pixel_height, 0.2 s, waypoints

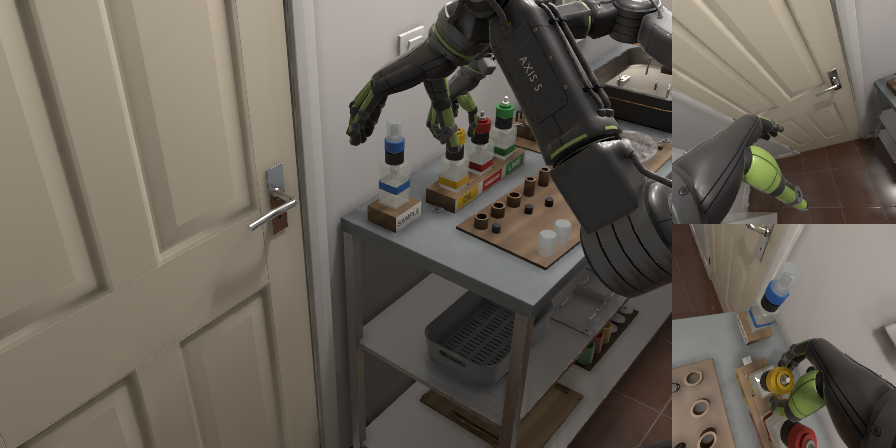R 233 667 1372, 21 98 -4, -97 21 13, 44, tips 15 18 124, 24 77 125, 6 77 126, -10 40 66, -22 39 59. L 74 388 797, 0 100 0, 91 0 -42, 96, tips 15 12 123, 21 -106 124, 4 -106 125, -13 -107 122, -28 -104 102. Base. Camera 831, -2 54 84, 100 4 0

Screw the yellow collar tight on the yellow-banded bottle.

R456133164500500500497t500500500i500500500m500494499r500500500l500500500 L407136442 B500500500
